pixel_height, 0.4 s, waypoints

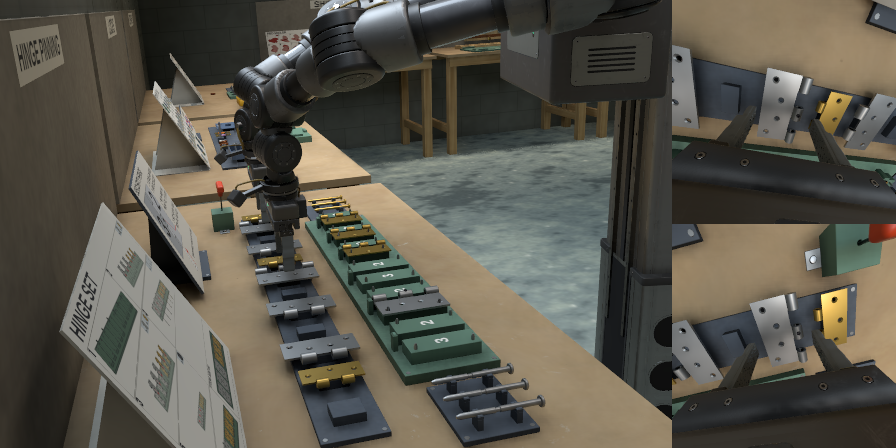R -195 458 1535, -1 100 8, -23 -8 97, 75. L -124 458 1231, -2 100 8, -23 -8 97, 75. Base. Camera 514, -2 31 95, 100 6 0

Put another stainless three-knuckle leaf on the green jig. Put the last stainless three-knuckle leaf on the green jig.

R264224021500500501500 L286271022 B500500500
